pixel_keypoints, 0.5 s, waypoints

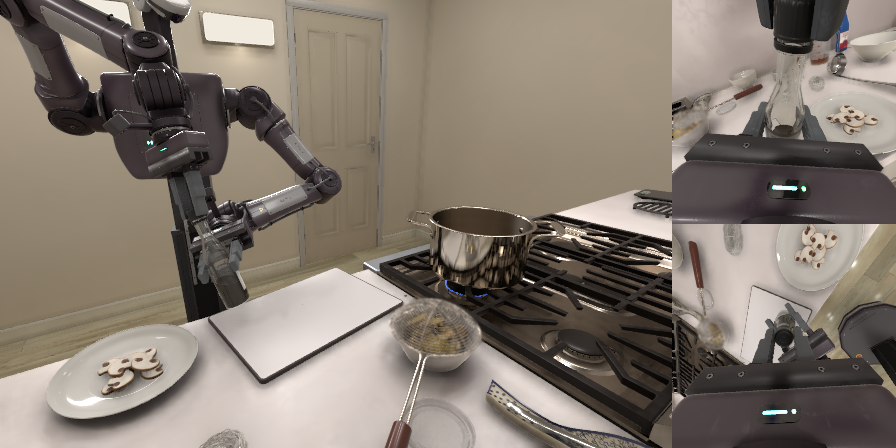R -244 -24 579, 26 97 4, -84 20 50, 26. L -204 79 586, 22 44 -87, -93 37 -4, 45. Camera 384, -2 -95 -32

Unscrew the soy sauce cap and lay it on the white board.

R324386501363475530352482473 L388516498368575499398557499
